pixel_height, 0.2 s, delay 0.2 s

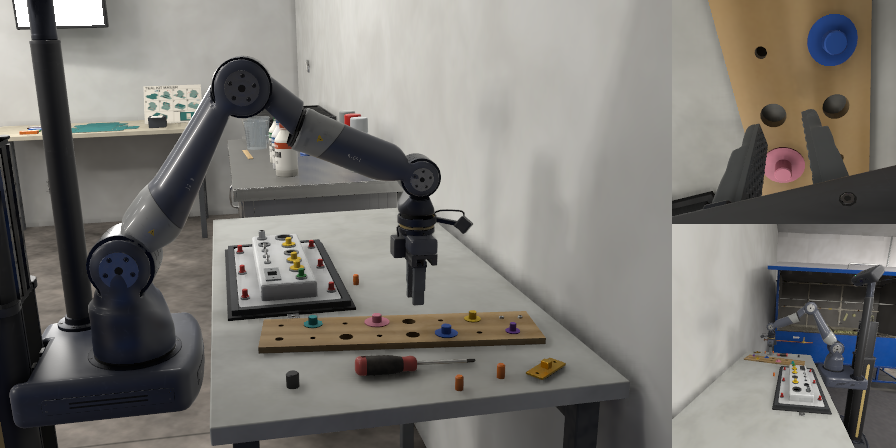R 134 461 1196, -2 100 0, 16 1 -99, 30. Base. Camera 531, -1 26 97, 100 3 0

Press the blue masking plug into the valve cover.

R445311054500500499500 B500500500
